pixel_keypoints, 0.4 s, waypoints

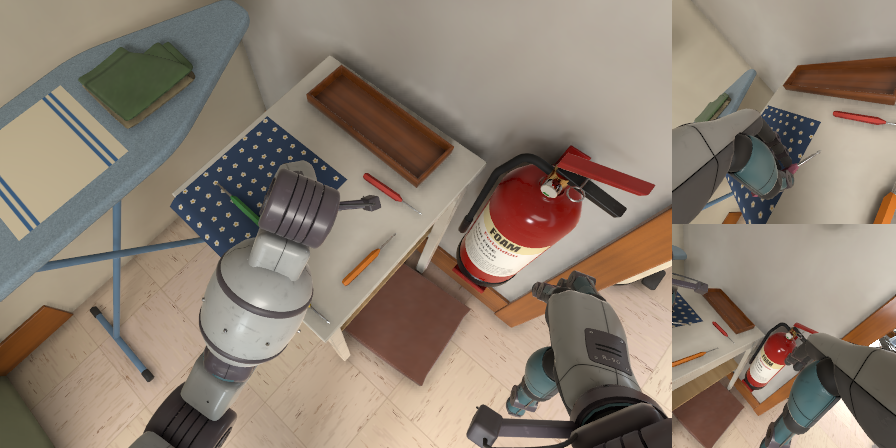R 237 146 497, 6 36 93, 41 -86 31, 119, tips 21 -14 152, 30 130 154, 6 130 154. L -56 -18 769, 2 47 88, 29 84 -45, 7, tips 21 -41 153, 29 -68 154, 5 -68 155. Base. Camera 782, -6 -37 -93

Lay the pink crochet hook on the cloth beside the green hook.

R745662500680766500710601500t500500500i500500500m500500500 L424393535430463526433450524t501492498i500504499m500503499
